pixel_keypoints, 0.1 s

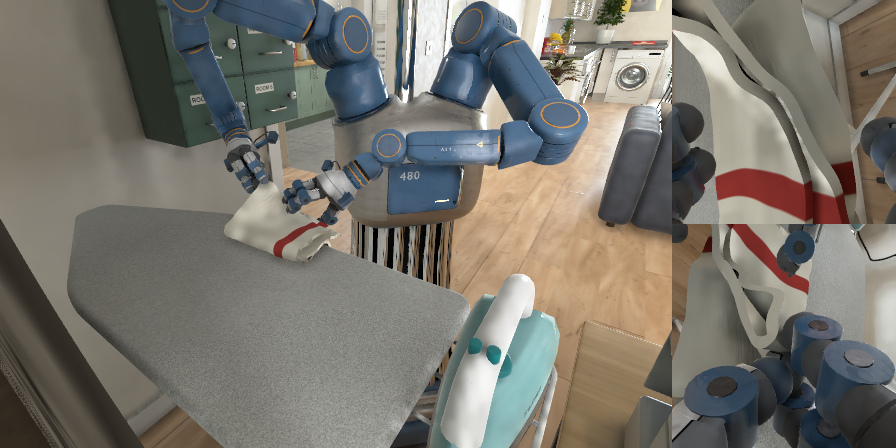R -174 -92 802, 42 78 -47, -30 -37 -88, 0, tips 0 -1 113, 20 8 120, -18 0 116. L -62 -25 786, -79 59 16, 47 42 78, 82, tips 0 53 116, 15 -51 117, -15 -51 118. Camera 1254, -4 -89 -46

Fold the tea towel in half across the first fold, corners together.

R404381500t500510493i495486492m503494497 L511432486478499490451466482t500500500i500500500m500500500
